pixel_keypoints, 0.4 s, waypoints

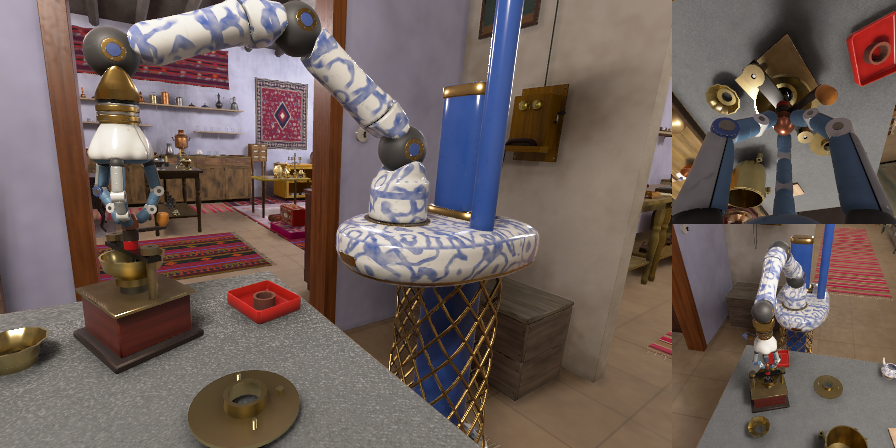R -345 -12 594, -2 98 21, 98 7 -21, 20, tips 0 -17 146, 15 8 146, -16 10 146. Base. Camera 1140, 4 -98 -22

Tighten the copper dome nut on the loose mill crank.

R287378500296485512294490488t500516492i480491488m519487488 B500500500
